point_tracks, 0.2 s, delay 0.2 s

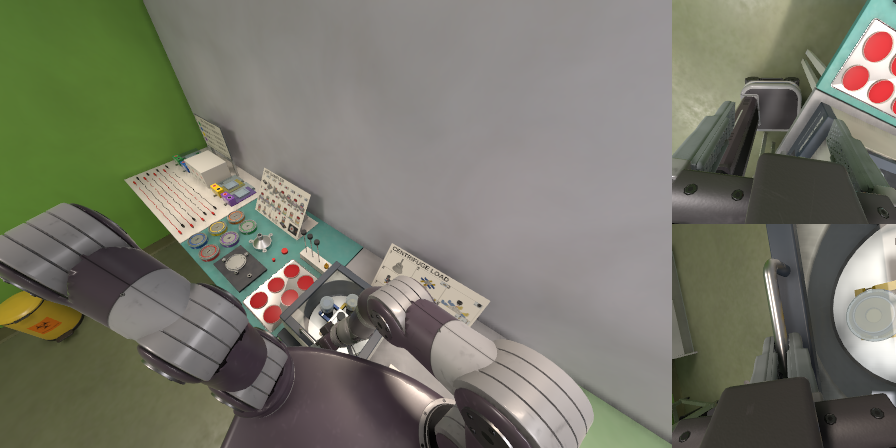R -61 402 736, -56 57 60, 59 -23 78, 12. L -423 307 624, -1 68 73, 43 -66 62, 94. Base. Camera 1848, 0 -68 -73
0: (337.1, 335.3, 0.664)
1: (313.2, 348.5, 0.723)
2: (319.5, 342.2, 0.748)
10: (158.8, 317.1, 0.536)
11: (199.5, 314.5, 0.659)
12: (164.7, 354.0, 0.589)
base: (0.000, 0.000, 0.000)

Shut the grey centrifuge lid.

0: (337.6, 337.5, 0.670)
1: (314.1, 350.2, 0.730)
2: (319.9, 344.5, 0.752)
10: (159.0, 317.2, 0.536)
11: (199.7, 314.5, 0.659)
12: (164.9, 354.1, 0.589)
